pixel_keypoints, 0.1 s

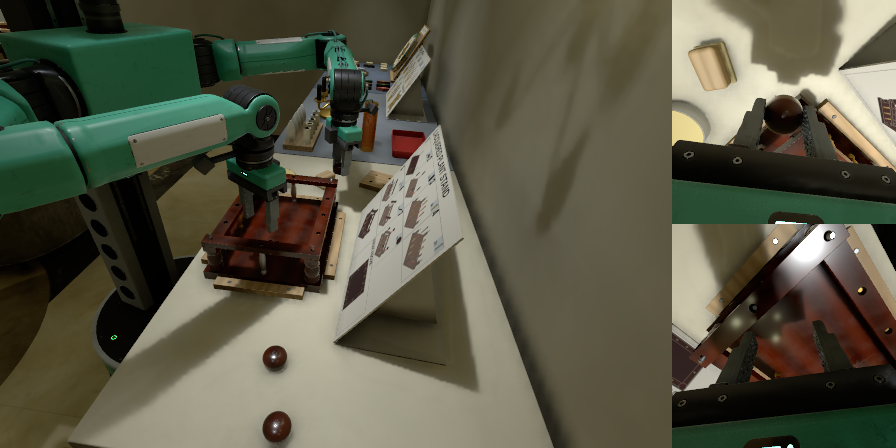R -148 -11 663, -6 81 59, -77 -41 49, 59. L 13 -152 906, -5 81 58, 45 54 -71, 38. Base. Camera 514, 5 -81 -58

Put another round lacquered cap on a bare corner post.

R421433439442531445411506444 L504343471508415482495405466 B500500500
